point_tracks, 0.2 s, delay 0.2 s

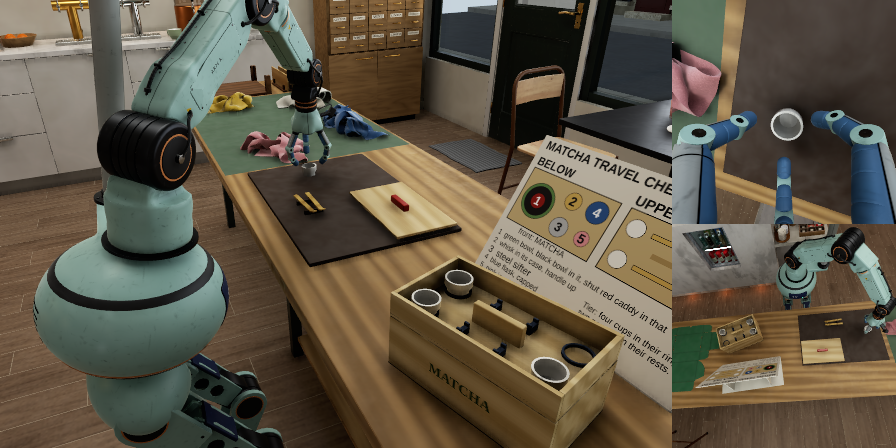R -81 -196 1475, 0 80 60, 15 59 -79, 70, tips 0 -43 147, 37 22 147, -37 21 146. Base. Camera 583, -2 -88 -47
0: (305.5, 117.3, 1.403)
1: (305.4, 148.2, 1.510)
2: (308.8, 163.2, 1.439)
3: (0.000, -0.043, 0.147)
4: (0.037, 0.022, 0.147)
5: (-0.037, 0.021, 0.146)
base: (0.000, 0.000, 0.000)

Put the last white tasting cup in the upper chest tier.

0: (306.3, 126.6, 1.415)
1: (306.7, 158.7, 1.512)
2: (309.1, 169.5, 1.462)
3: (0.000, -0.028, 0.147)
4: (0.025, 0.014, 0.147)
5: (-0.025, 0.014, 0.146)
